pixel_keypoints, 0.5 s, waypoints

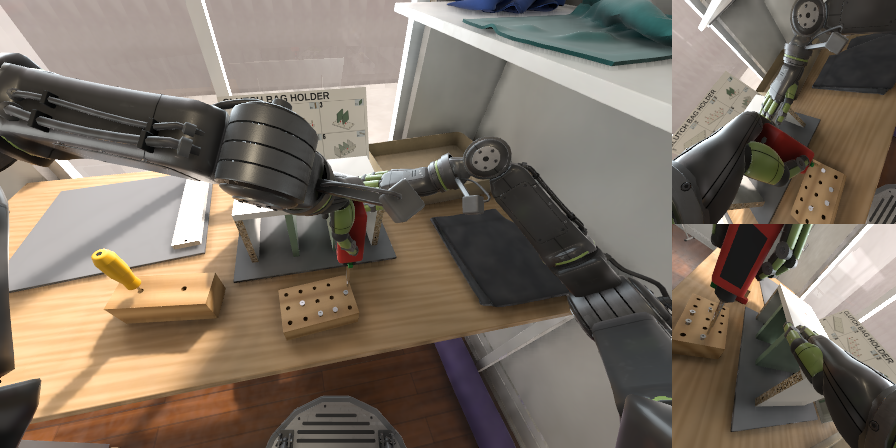R 102 -14 546, -23 61 76, -95 -33 -2, 31, tips 55 104 74, 27 144 96, 4 155 100, -18 145 96, -40 123 85. L 15 16 391, 5 68 73, -41 68 -60, 29, tips 37 -26 123, 17 -73 126, 3 -66 125, -12 -62 121, -28 -64 109. Base. Head 0 47. Camera 526, 0 -68 -73

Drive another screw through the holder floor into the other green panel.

R562438538554503525538497531t500500500i499489510m502470524r501497504 L507430522504534525512511503t495469489i502522494m501508497r500502500l500500500 B500500500 E499500
